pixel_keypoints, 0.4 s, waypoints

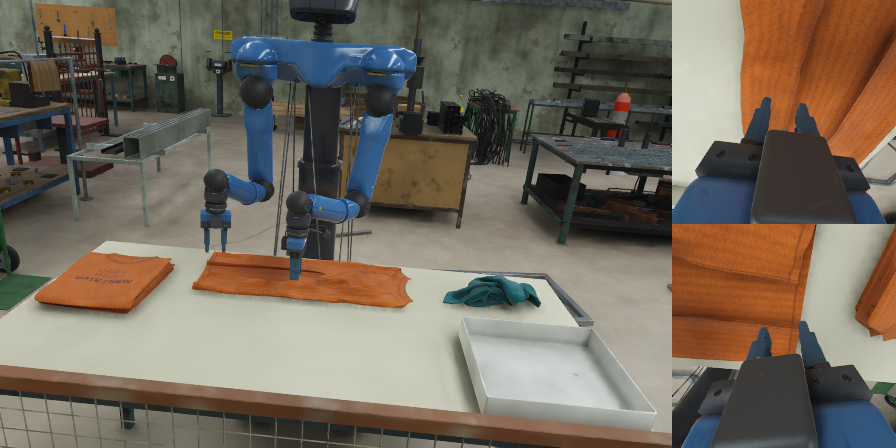R -395 78 1627, -7 97 24, -96 0 -27, 41. L -125 152 1536, -7 95 29, 7 -29 96, 37. Base. Camera 736, 6 -94 -35

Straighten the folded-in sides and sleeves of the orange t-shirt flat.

R377478512387531509365529514 L460525504459574504457585505 B500500500
